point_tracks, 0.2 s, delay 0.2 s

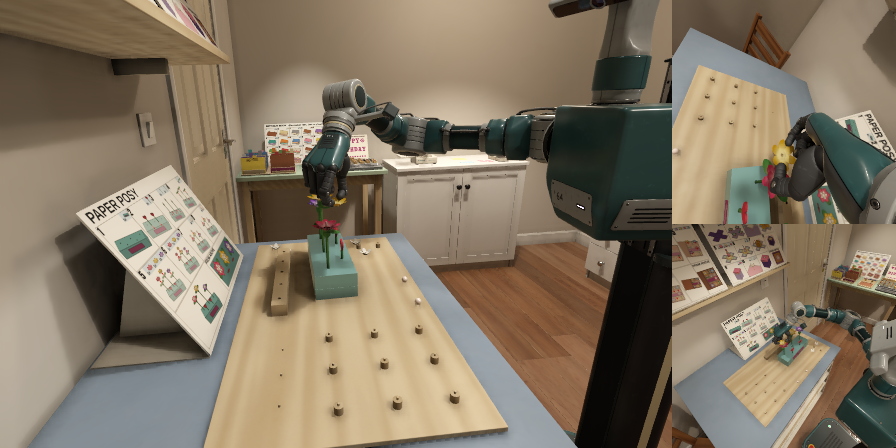R -2 -36 704, 3 95 32, -39 31 -87, 16, tips 17 24 106, 17 67 107, 6 43 70, -10 41 63, -22 40 57. Base. Camera 404, -3 -95 -32
0: (331.5, 141.5, 0.666)
1: (337.3, 202.2, 0.720)
2: (330.0, 207.1, 0.689)
3: (0.017, 0.024, 0.106)
4: (0.017, 0.067, 0.107)
5: (0.006, 0.043, 0.070)
6: (-0.010, 0.041, 0.063)
7: (-0.022, 0.040, 0.057)
base: (0.000, 0.000, 0.000)

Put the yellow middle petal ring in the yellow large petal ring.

0: (319.7, 123.9, 0.742)
1: (325.6, 180.0, 0.796)
2: (318.9, 183.4, 0.765)
3: (0.017, 0.025, 0.106)
4: (0.018, 0.066, 0.108)
5: (0.006, 0.043, 0.071)
7: (-0.021, 0.040, 0.057)
